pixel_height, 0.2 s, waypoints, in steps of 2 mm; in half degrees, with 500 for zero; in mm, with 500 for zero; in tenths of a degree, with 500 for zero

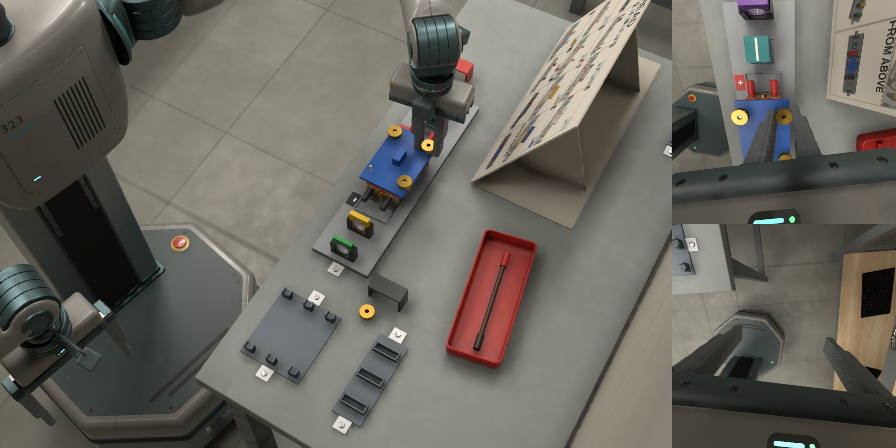R -418 1174 456, 0 100 0, -69 0 -72, 128. L 96 1245 905, 0 100 0, 91 0 -42, 23. Base. Camera 2198, -4 86 52, 100 5 0

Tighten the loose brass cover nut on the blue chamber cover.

R085381512 L427144477500576500489 B500500500
